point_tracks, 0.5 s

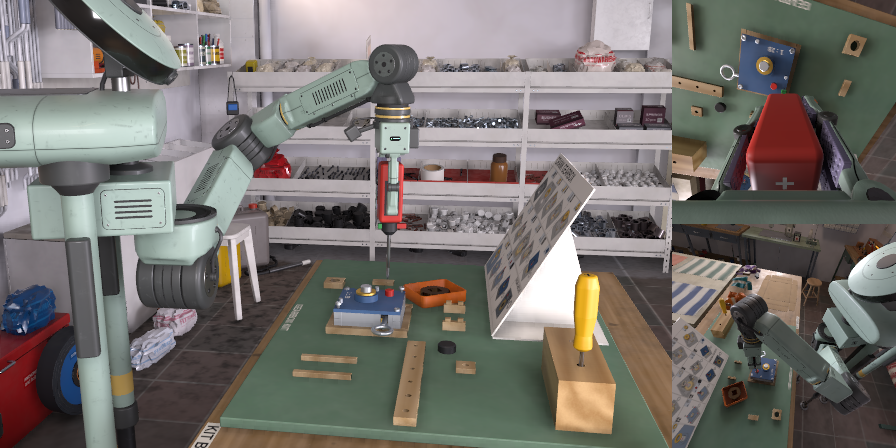R 98 -40 1346, -1 97 23, -7 -23 97, 42. Base. Camera 502, -1 -97 -23
0: (390.8, 135.0, 1.318)
1: (391.4, 204.4, 1.316)
2: (386.8, 197.5, 1.376)
base: (0.000, 0.000, 0.000)

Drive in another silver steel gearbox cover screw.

0: (403.2, 145.9, 1.319)
1: (404.0, 214.7, 1.321)
2: (399.8, 208.5, 1.372)
